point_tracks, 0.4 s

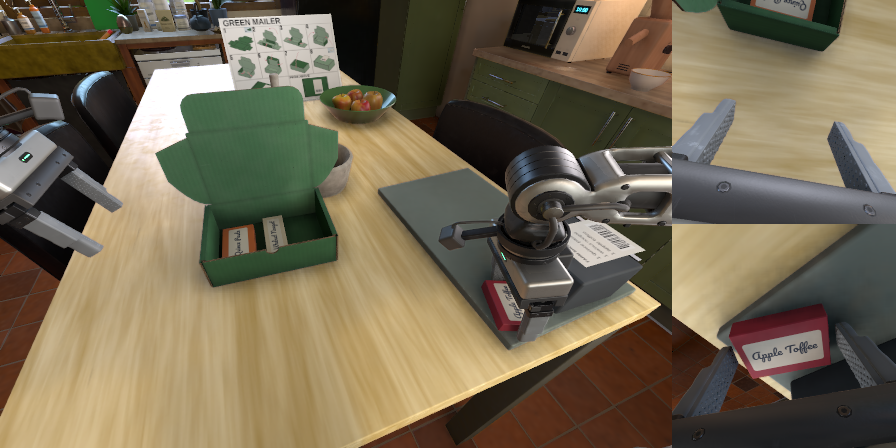R 258 113 416, 24 73 64, 5 -67 74, 90. L -333 -1 401, 41 60 69, 26 64 -72, 85. Base. Head -15 42. Camera 398, 0 -74 -67
0: (526.0, 244.6, 0.339)
1: (527.7, 336.4, 0.375)
2: (496.8, 270.7, 0.457)
10: (-5.6, 157.9, 0.318)
11: (85.7, 248.7, 0.363)
12: (110.6, 200.4, 0.438)
base: (0.000, 0.000, 0.000)
head: (-0.262, 0.735)

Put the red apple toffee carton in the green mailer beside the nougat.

0: (525.6, 245.2, 0.340)
1: (526.5, 335.5, 0.377)
2: (496.7, 271.7, 0.457)
10: (-5.7, 157.8, 0.318)
11: (85.6, 248.7, 0.363)
12: (110.5, 200.3, 0.438)
